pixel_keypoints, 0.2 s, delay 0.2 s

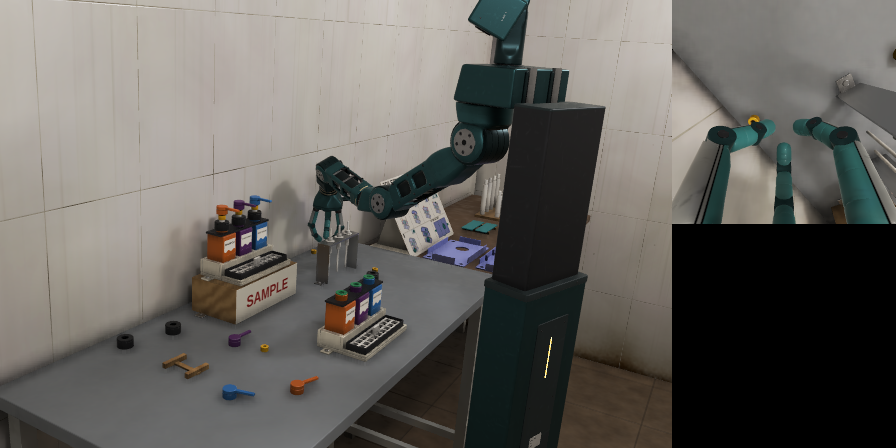R -32 40 2142, -7 95 29, -6 28 -96, 25, tips 0 -21 152, 18 11 152, -18 10 152. Base. Camera 702, 6 -96 -28

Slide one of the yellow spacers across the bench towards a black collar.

R490469512482515518481525515t500500500i499500500m500500500 B500500500
